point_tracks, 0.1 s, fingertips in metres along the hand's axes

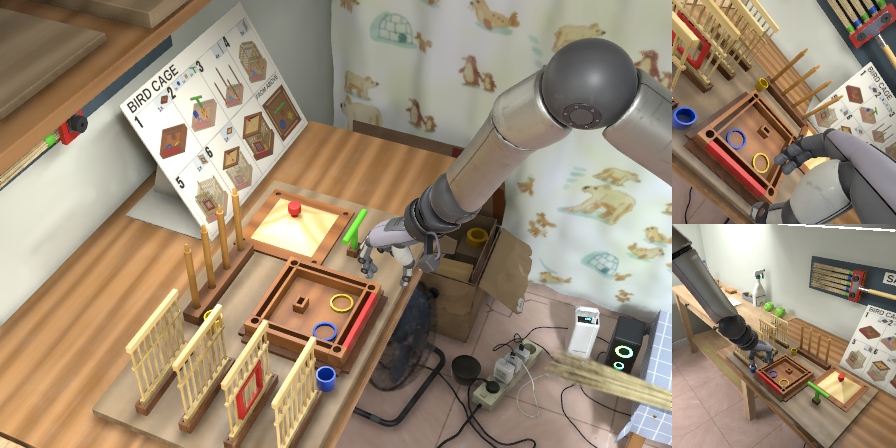R 78 77 1198, 5 76 65, -88 -28 39, 41, tips 13 13 105, 20 66 105, 5 66 105, -9 34 55. Base. Camera 1019, 0 -74 -67
0: (386.2, 213.1, 1.120)
1: (404.9, 280.2, 1.186)
2: (368.5, 267.8, 1.210)
3 thumb: (0.013, 0.013, 0.105)
4 index: (0.020, 0.066, 0.105)
5 middle: (0.005, 0.066, 0.105)
6 ring: (-0.009, 0.034, 0.055)
base: (0.000, 0.000, 0.000)

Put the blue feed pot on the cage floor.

0: (350.9, 253.4, 1.103)
1: (371.7, 320.3, 1.167)
2: (336.4, 305.3, 1.194)
3 thumb: (0.013, 0.012, 0.105)
5 middle: (0.005, 0.065, 0.105)
